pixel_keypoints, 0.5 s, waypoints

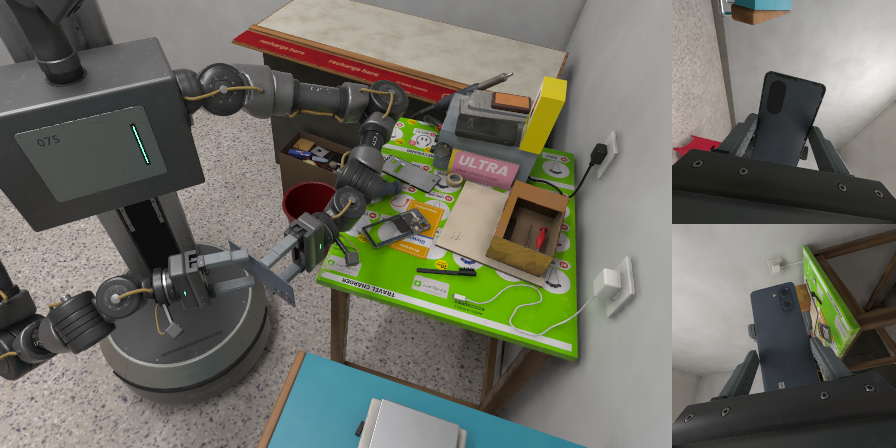R -165 82 790, 96 -20 19, -2 65 76, 72. L -116 91 783, -64 57 -51, 1 -65 -76, 72. Camera 818, 1 -65 -76

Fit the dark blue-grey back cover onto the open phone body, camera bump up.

R341588499405544502412585497 L479516501431547492437598508
